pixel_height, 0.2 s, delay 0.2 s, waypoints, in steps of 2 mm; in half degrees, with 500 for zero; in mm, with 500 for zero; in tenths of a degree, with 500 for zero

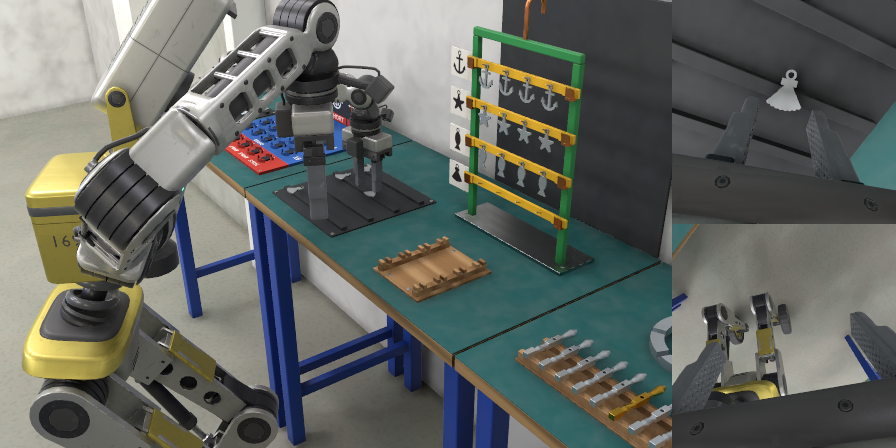R -45 411 889, 0 100 0, 4 0 -100, 110. L 34 707 1548, 1 100 0, 65 0 -76, 43. Base. Camera 1530, -2 46 89, 100 5 0

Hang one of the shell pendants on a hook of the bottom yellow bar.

R317187560 L368189402 B500500500
